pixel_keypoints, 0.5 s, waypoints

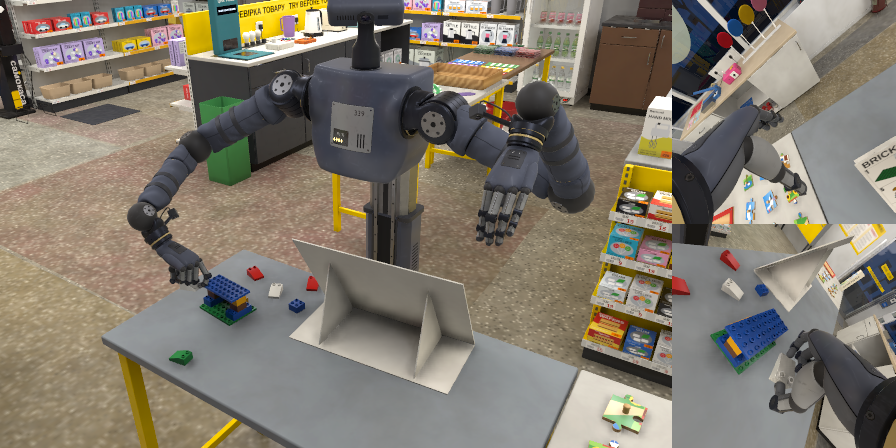R -379 167 1490, 3 93 36, 94 9 -32, 27, tips 17 19 107, 16 76 108, 6 45 63, -11 42 56, -22 42 51. L 285 -2 1016, 2 89 45, 56 -38 73, 96, tips 15 12 123, 21 -106 124, 4 -106 125, -13 -107 122, -28 -104 102. Base. Camera 907, -2 -89 -45

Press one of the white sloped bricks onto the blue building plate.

R363525506363588499375587509t500512497i502486495m500500500r500500500l500500500 L665402500 B500500500
